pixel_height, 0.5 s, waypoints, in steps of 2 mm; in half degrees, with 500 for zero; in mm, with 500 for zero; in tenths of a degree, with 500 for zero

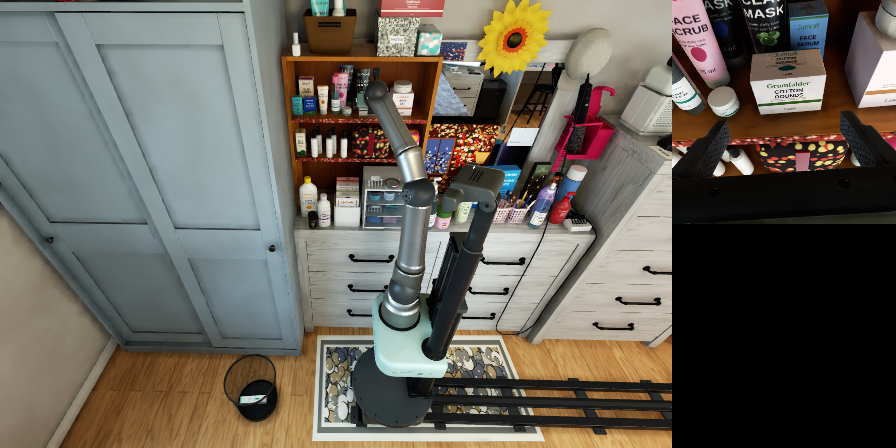R 131 494 1287, 0 52 86, 100 0 1, 102. Base. Camera 1961, 0 65 76, 100 0 0

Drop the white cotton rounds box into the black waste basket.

R368103719512500500500 B500500500
